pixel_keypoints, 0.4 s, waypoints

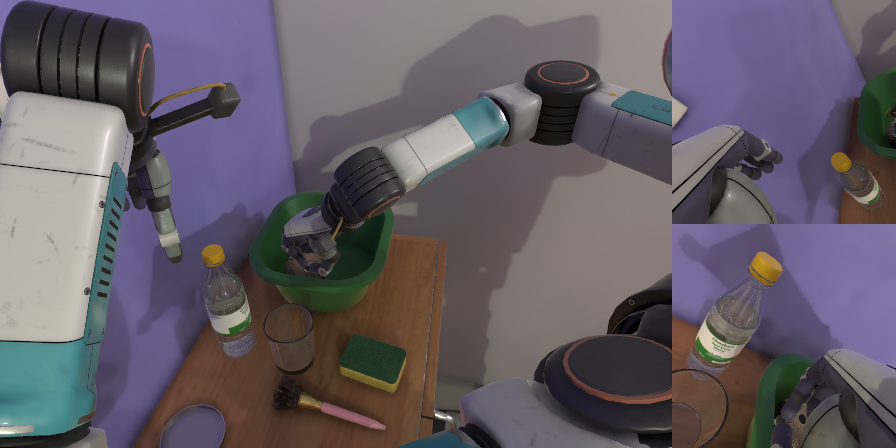R -42 74 723, 5 79 61, -81 -33 49, 0, tips 17 38 104, 19 56 103, 7 33 73, -8 28 67, -16 31 59. L -191 -4 480, 5 79 61, 51 50 -70, 93, tips 15 10 122, 21 -103 119, 4 -105 123, -13 -106 119, -28 -102 98. Camera 633, -5 -79 -61

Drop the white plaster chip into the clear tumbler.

R453528454469618460455613458t500504497i501496498m500500500r499501498l501500501 L286338500337535500312458500
